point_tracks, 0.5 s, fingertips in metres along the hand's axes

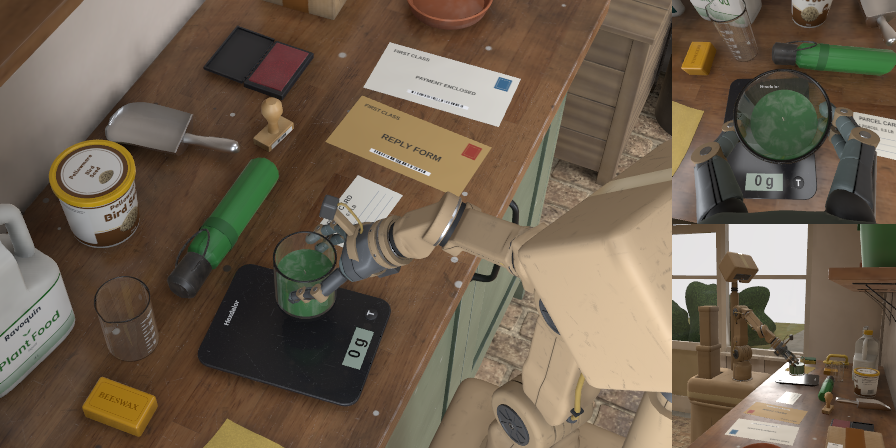R -34 55 1406, -72 24 65, 28 -75 60, 72, tips 0 -45 122, 10 42 123, -10 42 123. Camera 1245, -1 -63 -78
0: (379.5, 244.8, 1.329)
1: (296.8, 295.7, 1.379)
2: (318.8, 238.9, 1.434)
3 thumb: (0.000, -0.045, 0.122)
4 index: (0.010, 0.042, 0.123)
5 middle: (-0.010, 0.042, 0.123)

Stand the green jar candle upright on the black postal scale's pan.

0: (355.6, 266.3, 1.338)
1: (276.8, 318.8, 1.384)
2: (288.8, 269.3, 1.432)
3 thumb: (0.000, -0.017, 0.119)
4 index: (0.010, 0.020, 0.121)
5 middle: (-0.010, 0.019, 0.121)
